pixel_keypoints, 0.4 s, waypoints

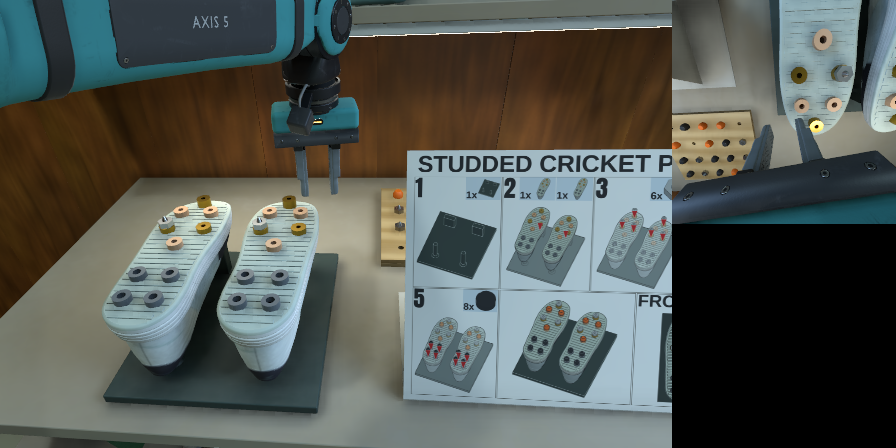R -24 -56 630, 3 82 58, -99 8 -6, 31. Base. Camera 478, -5 -83 -55

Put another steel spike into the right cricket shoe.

R538386648549474651526490625 B500500500
